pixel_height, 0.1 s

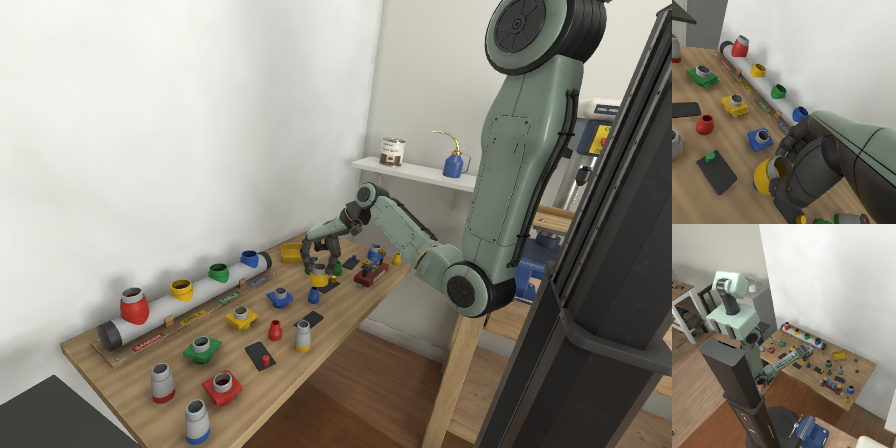R 0 475 808, 1 100 0, -95 1 32, 32, tips 20 30 149, 31 80 150, 8 82 151, -14 51 69. Base. Camera 610, 4 38 92, 99 -10 0

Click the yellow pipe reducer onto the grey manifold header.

R302261150500503501485t505537487i498483495m499478491r500500499
